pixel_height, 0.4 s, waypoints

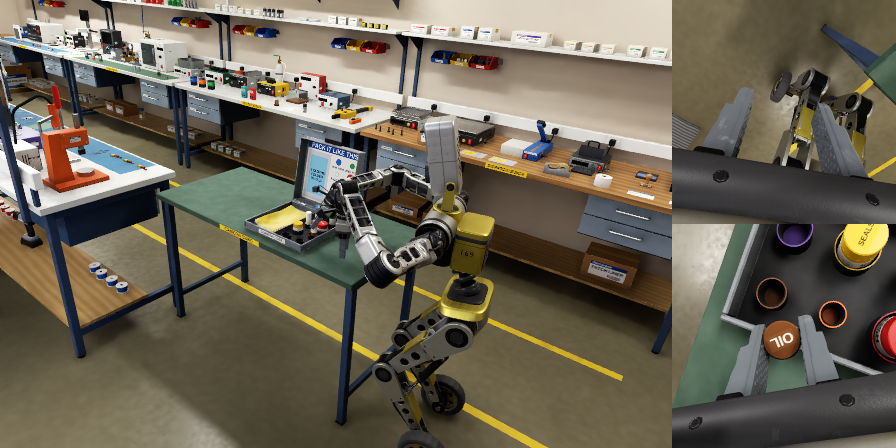R -47 913 1840, -52 85 6, 11 0 99, 26. L 65 768 1370, 0 100 0, 17 0 98, 51. Base. Camera 1019, 2 44 90, 100 -5 0

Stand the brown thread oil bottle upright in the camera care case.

R303224102500501500489 L343249251
